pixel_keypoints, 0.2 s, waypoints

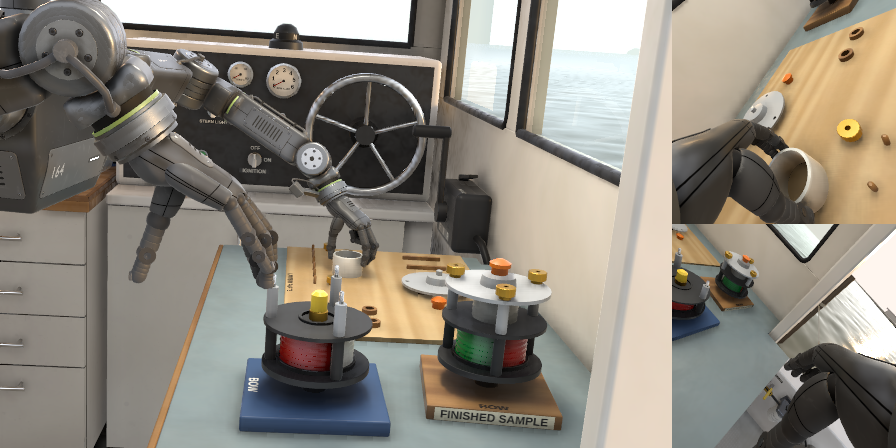R -110 38 671, -7 97 23, 97 1 24, 81, tips 13 -10 103, 18 89 104, 3 90 105, -11 90 102, -24 88 86. L 25 65 1594, -7 97 23, -89 -16 42, 59, tips 12 -2 105, 20 -75 105, 5 -74 105, -8 -34 55, -18 -33 50. Base. Camera 467, 7 -97 -23

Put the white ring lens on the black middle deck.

R370351500 L516460500495544499528554501t500497500i500504500m500505500r500500500l500500499 B500500500
